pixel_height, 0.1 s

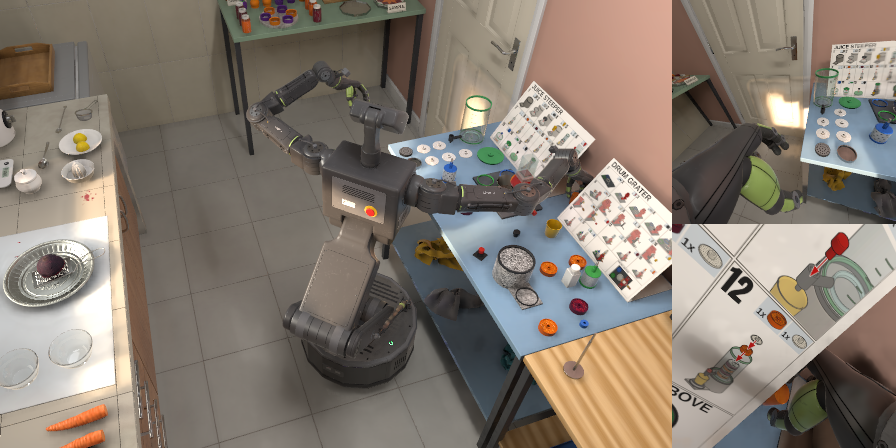R 946 1517 1627, 3 99 -13, 96 0 28, 44, tips 15 17 124, 23 76 125, 6 76 125, -10 40 66, -21 39 60. L 103 1330 1948, 38 87 -30, -63 1 -78, 61, tips 15 -9 125, 24 -85 126, 6 -85 125, -10 -40 66, -21 -39 59. Base. Camera 1569, 0 72 69, 100 0 0

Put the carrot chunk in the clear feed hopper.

R575193048500500500501t500500500i500500500m500500500r500500500l500500500 L359104239500500500501t500500500i500500500r500500500l500500500 B500500500
